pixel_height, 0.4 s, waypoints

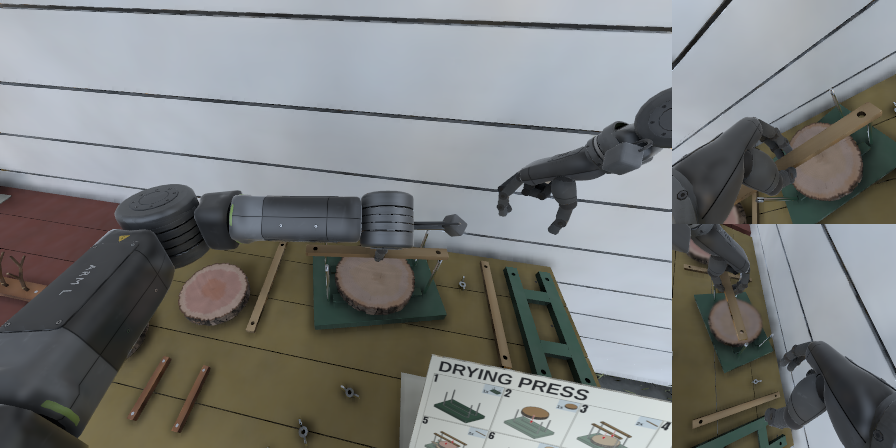R 353 349 341, 12 98 -17, -59 21 78, 66, tips 15 6 124, 24 87 125, 6 87 125, -10 40 66, -21 39 60. L 86 448 343, 1 100 0, -3 0 -100, 18, tips 15 -30 124, 23 -63 125, 6 -63 125, -9 -41 57, -20 -38 54. Base. Camera 685, 0 73 68, 100 0 0

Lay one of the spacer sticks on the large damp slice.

R528216337500500500500t500501500m500500500r500500501l500500499 L386254216501486500485t501492498i499504499m500504498r500500500l501500500 B500500500
